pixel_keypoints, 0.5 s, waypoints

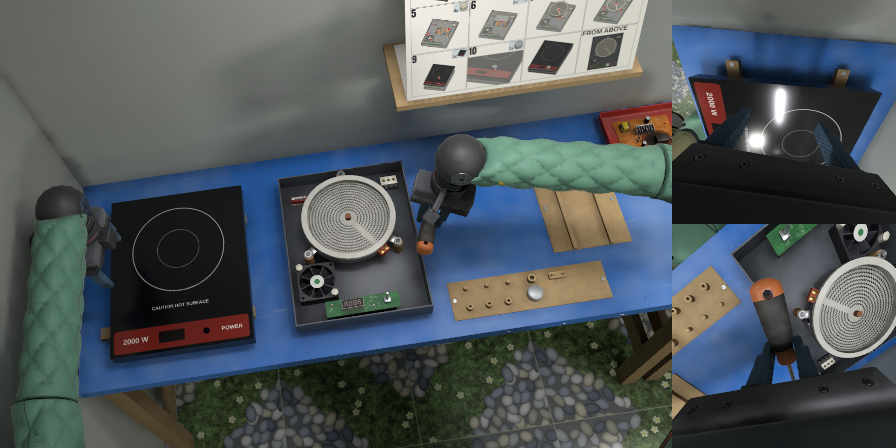R 186 -12 1428, -14 48 87, -96 -28 -1, 27. L -447 71 1429, 12 45 88, 1 -89 45, 90. Base. Camera 1415, -5 -46 -89

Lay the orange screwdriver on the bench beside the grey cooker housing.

R617445520615489520604490520 L234517511256520510256595510 B500500500
